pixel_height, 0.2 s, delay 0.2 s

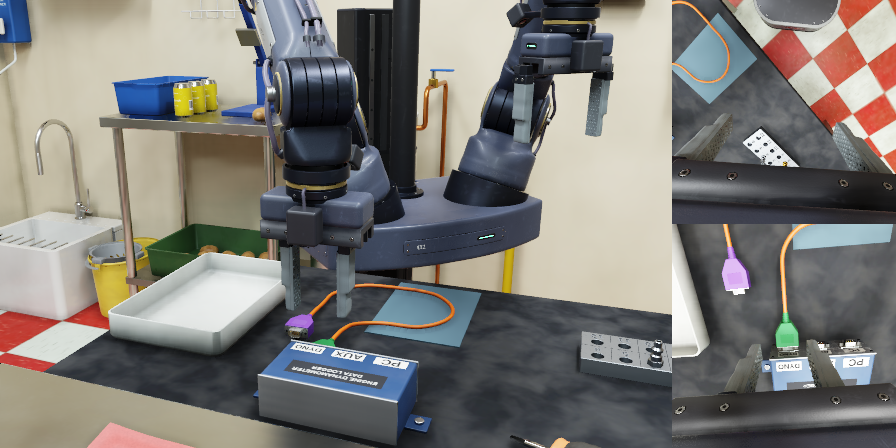R -20 286 653, 0 100 0, 94 0 -34, 48. L 290 131 845, 0 100 0, 91 0 41, 110. Camera 370, 0 29 96, 100 0 0

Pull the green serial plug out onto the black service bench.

R319310071499501500500 L558129239500500500500
